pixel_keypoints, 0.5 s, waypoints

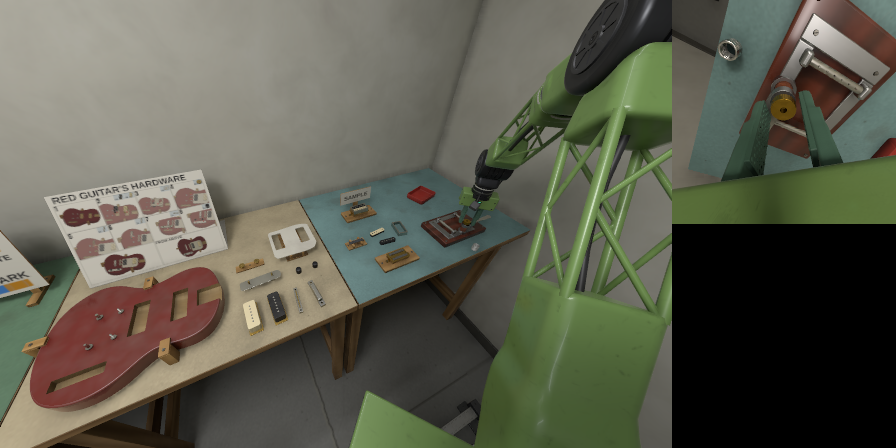R 504 -4 868, 0 76 65, -93 -25 29, 32. Base. Camera 635, 0 -76 -65

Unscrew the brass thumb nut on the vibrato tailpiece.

R641458500632501492624492507 B500500500
